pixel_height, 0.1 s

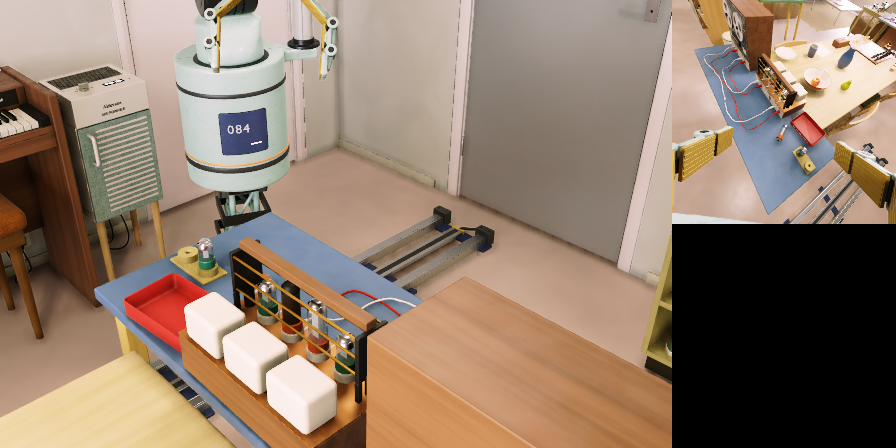R -124 427 1239, -5 80 -60, -99 -10 -4, 176. Base. Camera 797, -1 51 86, 100 2 0

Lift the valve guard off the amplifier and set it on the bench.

R268074370500501500501 B500500500
